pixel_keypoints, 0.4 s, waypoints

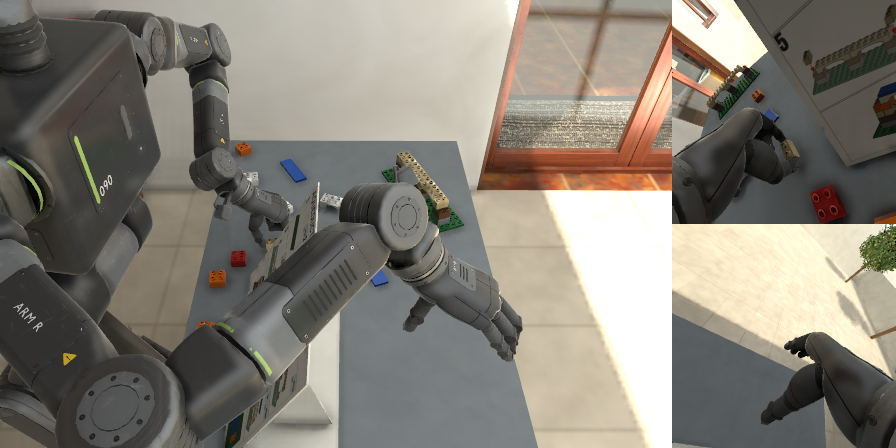R 154 134 723, 0 73 68, 99 10 -11, 96, tips 15 -12 123, 21 106 124, 4 106 125, -13 107 122, -28 104 102. L -139 37 1255, -1 73 69, -99 7 -8, 14, tips 19 -26 124, 15 -66 125, 7 -43 68, -9 -40 61, -20 -38 54. Base. Camera 1688, 0 -73 -69

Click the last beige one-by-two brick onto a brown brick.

R635560500t500500500 L492406533488470531496469530t502472490i505526489m500500501r500500500l501500500 B500500500
